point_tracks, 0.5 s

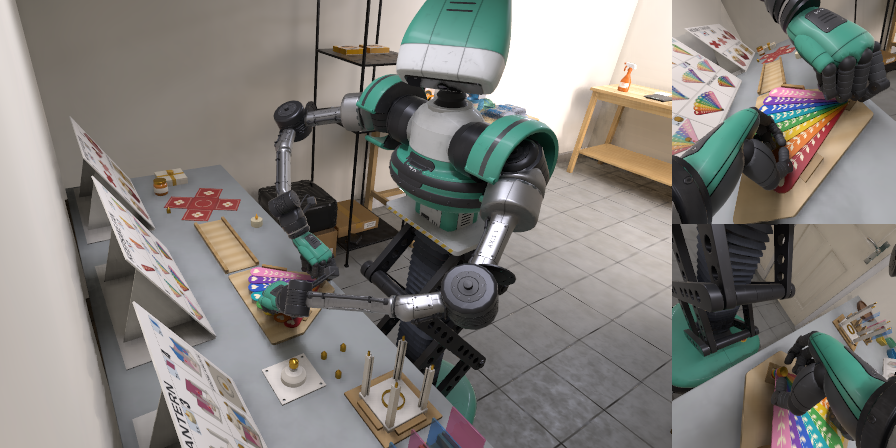R -49 145 1203, -8 87 49, 86 31 -41, 12, tips 17 28 107, 17 67 108, 6 44 74, -10 40 66, -22 39 59. L -118 213 1109, 7 66 75, 65 54 -53, 0, tips 17 -38 106, 19 -56 108, 6 -43 74, -10 -40 66, -21 -39 60. Base. Camera 747, 6 -87 -49
0: (319.5, 239.1, 1.144)
1: (311.7, 275.2, 1.209)
2: (321.8, 279.5, 1.196)
3: (0.017, 0.028, 0.107)
4: (0.017, 0.067, 0.108)
5: (0.006, 0.044, 0.074)
6: (-0.010, 0.040, 0.066)
7: (-0.022, 0.039, 0.059)
10: (279.3, 282.3, 1.019)
11: (289.4, 312.3, 1.103)
12: (284.6, 307.1, 1.114)
13: (0.017, -0.038, 0.106)
14: (0.019, -0.056, 0.108)
15: (0.006, -0.043, 0.074)
16: (-0.010, -0.040, 0.066)
17: (-0.021, -0.039, 0.060)
base: (0.000, 0.000, 0.000)

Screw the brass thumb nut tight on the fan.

0: (321.3, 238.9, 1.144)
1: (313.7, 278.9, 1.194)
2: (323.6, 275.3, 1.211)
4: (0.017, 0.067, 0.107)
5: (0.006, 0.043, 0.074)
7: (-0.021, 0.039, 0.059)
10: (279.4, 283.6, 1.020)
11: (289.7, 313.5, 1.105)
12: (284.7, 308.1, 1.116)
13: (0.016, -0.035, 0.108)
14: (0.018, -0.056, 0.108)
15: (0.006, -0.043, 0.073)
16: (-0.010, -0.041, 0.066)
17: (-0.020, -0.039, 0.059)
